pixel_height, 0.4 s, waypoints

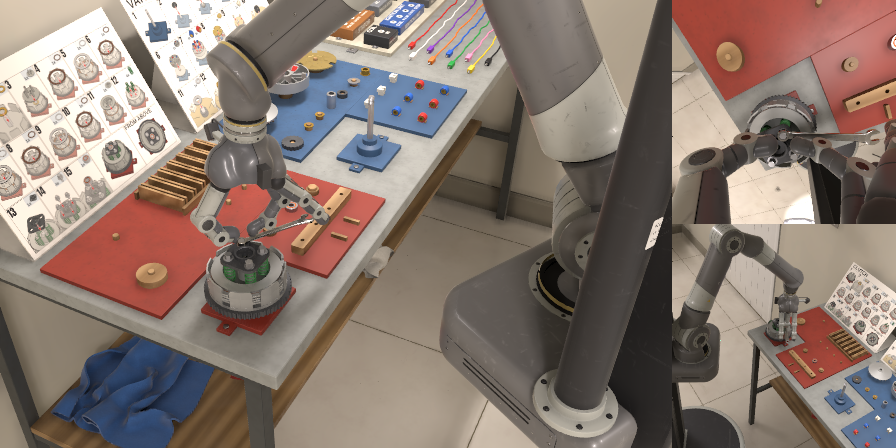R -136 745 927, -7 100 -5, 82 9 56, 14, tips 0 -20 158, 30 125 156, 0 18 160, -30 124 157. Base. Camera 862, 0 61 79, 100 -1 0

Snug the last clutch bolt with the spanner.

R242237111501500498499t500500500i500500500m500500500 B500500500
